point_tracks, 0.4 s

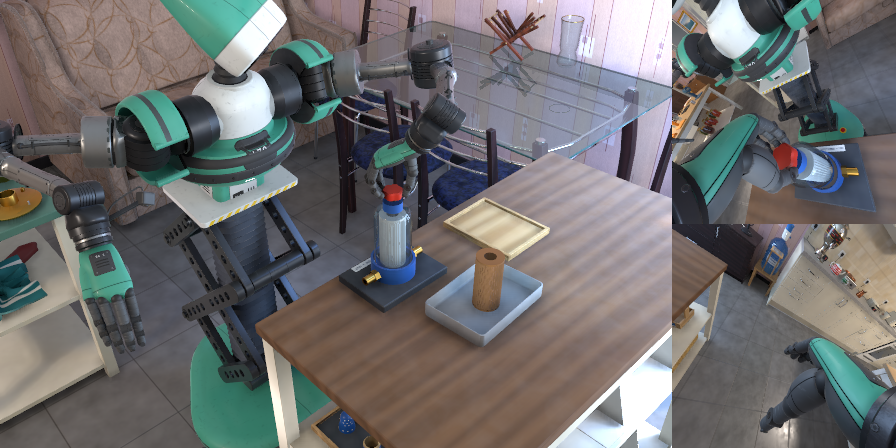R -351 162 1131, 6 82 57, 45 49 -75, 96, tips 15 -12 123, 21 106 124, 4 106 125, -13 107 122, -28 104 102. L 120 -72 1388, 5 83 56, 91 19 -36, 35, tips 16 -22 124, 21 -71 126, 4 -73 125, -13 -65 121, -28 -67 109. Base. Camera 968, -5 -82 -57
0: (110.9, 263.1, 1.063)
1: (121.6, 299.1, 1.174)
2: (136.3, 339.8, 1.087)
3: (0.015, -0.012, 0.123)
4: (0.021, 0.106, 0.124)
5: (0.004, 0.106, 0.125)
6: (-0.013, 0.107, 0.122)
7: (-0.028, 0.104, 0.102)
10: (392.8, 137.0, 1.320)
11: (405.1, 191.0, 1.378)
12: (380.3, 186.4, 1.398)
13: (0.016, -0.022, 0.124)
14: (0.021, -0.071, 0.126)
15: (0.004, -0.073, 0.125)
16: (-0.013, -0.065, 0.121)
17: (-0.028, -0.067, 0.109)
base: (0.000, 0.000, 0.000)

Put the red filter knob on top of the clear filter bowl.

0: (111.3, 263.3, 1.063)
1: (121.9, 299.1, 1.174)
2: (136.7, 339.9, 1.088)
10: (394.1, 139.1, 1.318)
11: (398.1, 195.3, 1.370)
12: (390.3, 186.0, 1.402)
13: (0.016, -0.045, 0.117)
14: (0.020, -0.056, 0.122)
15: (0.005, -0.061, 0.121)
16: (-0.013, -0.064, 0.121)
